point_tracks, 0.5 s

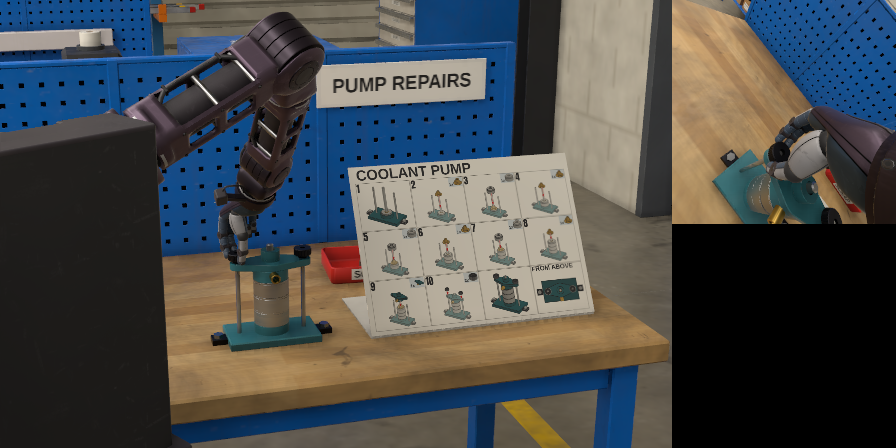R -166 50 1721, 0 95 30, -51 -26 82, 26, tips 13 19 105, 20 57 106, 5 58 106, -8 34 55, -18 33 50. Base. Camera 712, 0 -96 -30
0: (232.6, 183.1, 1.685)
1: (241.0, 256.9, 1.702)
2: (229.0, 249.1, 1.740)
3: (0.013, 0.019, 0.105)
4: (0.020, 0.057, 0.106)
5: (0.005, 0.058, 0.106)
6: (-0.008, 0.034, 0.055)
7: (-0.018, 0.033, 0.050)
base: (0.000, 0.000, 0.000)

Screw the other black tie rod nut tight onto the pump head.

0: (232.8, 183.2, 1.686)
1: (235.7, 255.7, 1.709)
2: (234.8, 250.5, 1.734)
3: (0.014, 0.043, 0.097)
4: (0.018, 0.045, 0.102)
5: (0.005, 0.047, 0.102)
6: (-0.008, 0.034, 0.052)
7: (-0.017, 0.034, 0.047)
